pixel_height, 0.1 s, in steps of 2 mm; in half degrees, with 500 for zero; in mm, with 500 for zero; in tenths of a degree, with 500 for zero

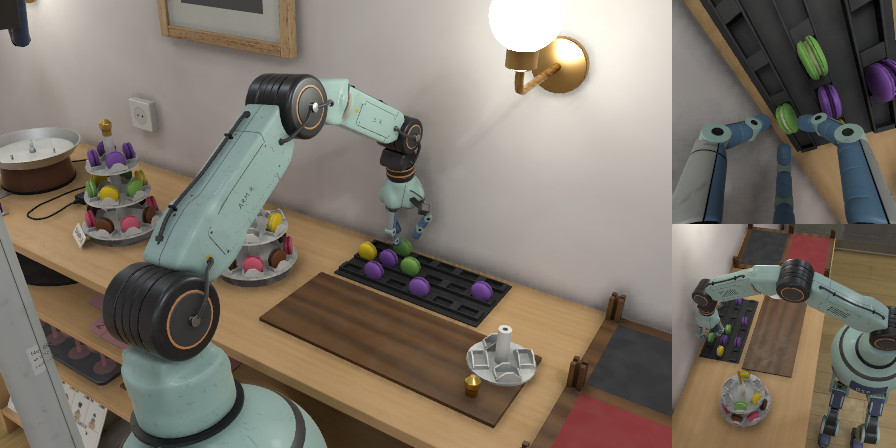R 140 744 1316, 8 99 11, -99 7 8, 36, tips 0 -27 147, 22 13 146, -23 13 147. Base. Camera 1656, -1 48 88, 100 1 0

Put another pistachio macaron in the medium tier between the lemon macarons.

R402238449500500500501t500500500i500500500m499500500
